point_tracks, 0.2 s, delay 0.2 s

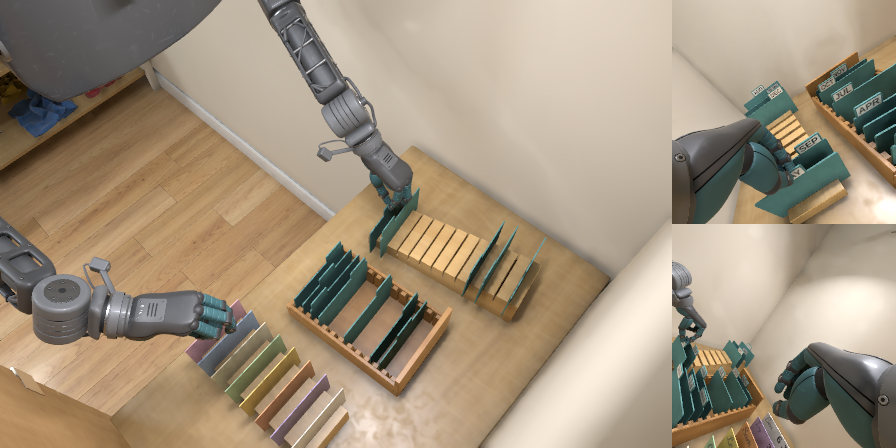R -178 155 811, 56 42 71, 83 -29 -47, 10, tips 15 34 124, 24 59 125, 6 59 126, -10 40 66. L 116 -49 1121, 11 54 83, -81 -44 39, 0, tips 15 -40 124, 24 -53 125, 6 -54 125, -10 -40 64. Base. Camera 1063, -7 -51 -86
0: (158.2, 298.3, 0.726)
1: (213.2, 325.3, 0.818)
2: (227.1, 321.4, 0.804)
3: (0.015, 0.034, 0.124)
4: (0.024, 0.059, 0.125)
5: (0.006, 0.059, 0.126)
6: (-0.010, 0.040, 0.066)
10: (387.9, 164.1, 1.021)
11: (385.4, 197.9, 1.124)
12: (393.3, 201.8, 1.117)
13: (0.015, -0.040, 0.124)
14: (0.024, -0.053, 0.125)
15: (0.006, -0.054, 0.125)
16: (-0.010, -0.040, 0.064)
base: (0.000, 0.000, 0.000)

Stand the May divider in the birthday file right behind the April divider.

3: (0.015, 0.035, 0.124)
5: (0.006, 0.058, 0.125)
6: (-0.010, 0.040, 0.067)
10: (388.4, 150.7, 0.984)
11: (385.6, 187.1, 1.087)
12: (393.9, 191.1, 1.079)
13: (0.016, -0.053, 0.120)
14: (0.023, -0.047, 0.123)
15: (0.006, -0.050, 0.123)
16: (-0.010, -0.040, 0.059)
